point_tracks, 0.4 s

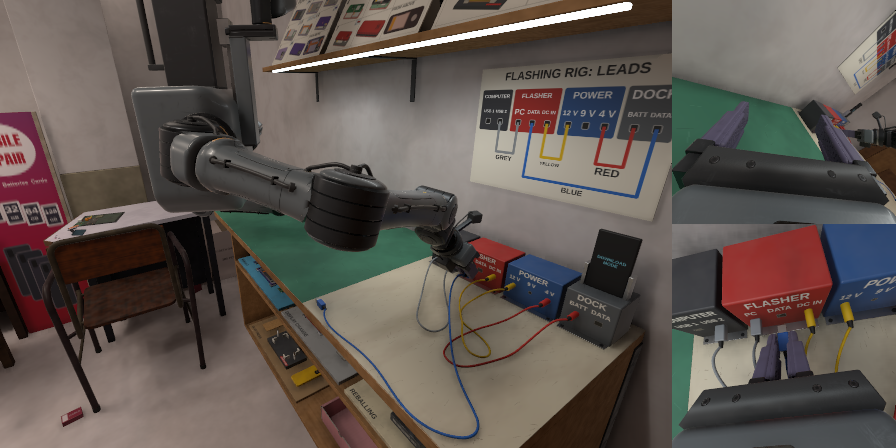R 335 118 854, 58 55 60, 54 29 -79, 15. L 78 -63 1204, 99 8 -9, -8 -13 -99, 94. Base. Camera 478, -3 -93 -36
0: (449.2, 245.4, 0.782)
1: (461.4, 266.7, 0.868)
2: (473.1, 272.2, 0.840)
10: (323.6, 202.9, 1.214)
11: (356.7, 202.5, 1.148)
12: (357.0, 208.2, 1.260)
base: (0.000, 0.000, 0.000)

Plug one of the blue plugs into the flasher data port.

0: (450.3, 245.2, 0.783)
1: (463.4, 267.0, 0.867)
2: (472.8, 271.3, 0.845)
10: (323.6, 203.0, 1.214)
11: (356.6, 202.5, 1.148)
12: (357.0, 208.2, 1.260)
